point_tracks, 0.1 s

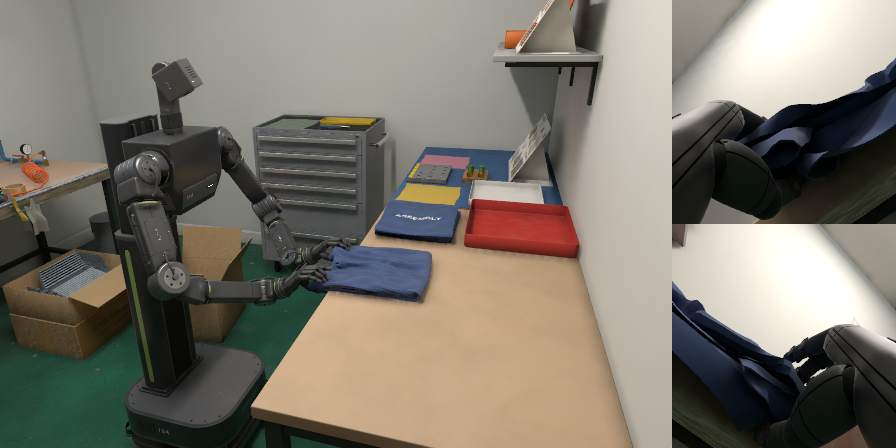R -33 172 1440, 93 30 -21, 19 -89 -42, 47, tips 13 15 105, 18 88 105, 4 60 105, -10 61 103, -23 62 92. L 30 102 1614, 93 30 -21, -19 88 43, 13, tips 15 -36 100, 18 -63 105, 3 -60 104, -10 -65 102, -23 -66 92. Base. Camera 1496, -2 -93 -37
0: (286.1, 269.1, 1.465)
1: (321.6, 291.6, 1.454)
2: (325.7, 272.5, 1.426)
3: (0.013, 0.015, 0.105)
4: (0.018, 0.088, 0.105)
5: (0.004, 0.060, 0.105)
6: (-0.010, 0.061, 0.103)
7: (-0.023, 0.062, 0.092)
10: (310.3, 242.7, 1.639)
11: (343.1, 258.4, 1.621)
12: (345.1, 249.8, 1.607)
13: (0.015, -0.036, 0.100)
14: (0.018, -0.063, 0.105)
15: (0.003, -0.060, 0.104)
16: (-0.010, -0.065, 0.102)
17: (-0.023, -0.066, 0.092)
base: (0.000, 0.000, 0.000)

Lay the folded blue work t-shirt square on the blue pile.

0: (285.1, 268.7, 1.466)
1: (320.8, 290.2, 1.453)
2: (324.4, 272.9, 1.427)
3: (0.013, 0.019, 0.105)
4: (0.017, 0.088, 0.105)
5: (0.004, 0.056, 0.105)
6: (-0.010, 0.057, 0.103)
7: (-0.023, 0.058, 0.092)
10: (309.6, 242.3, 1.640)
11: (342.7, 256.3, 1.619)
12: (343.9, 251.0, 1.610)
13: (0.015, -0.045, 0.097)
14: (0.018, -0.057, 0.104)
15: (0.003, -0.051, 0.103)
16: (-0.010, -0.058, 0.102)
17: (-0.023, -0.059, 0.092)
